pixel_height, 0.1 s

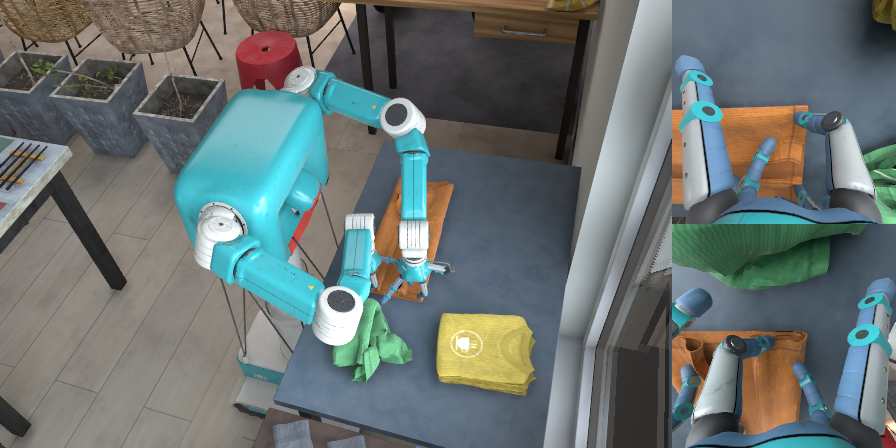R -74 1348 1007, 0 100 1, -44 0 90, 32, tips 0 -23 123, 95 0 110, 0 23 123, -97 0 108. L 50 1348 971, -1 100 0, 43 0 -90, 32, tips 0 23 123, 94 0 111, 0 -22 123, -95 0 110. Base. Camera 1369, -9 74 67, 99 12 0

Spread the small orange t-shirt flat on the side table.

R366280018t500500500i502500498m500500500r500500500 L414288017500500500501t500500500i503500497m500499500r498500498 B500500500
